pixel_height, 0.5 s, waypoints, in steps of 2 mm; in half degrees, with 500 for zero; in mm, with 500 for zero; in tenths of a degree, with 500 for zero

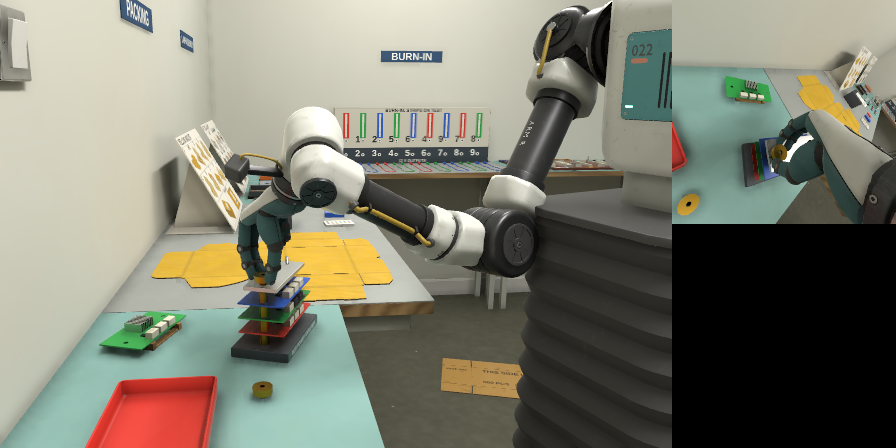R -105 260 814, 0 100 0, -63 0 78, 19, tips 15 30 124, 24 64 125, 6 64 124, -10 40 58, -21 40 53. Base. Camera 1190, 0 22 97, 100 0 0

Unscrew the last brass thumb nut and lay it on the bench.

R262271466500376500485t501513497i499495499m500498499r500501498l500501498 B500500500
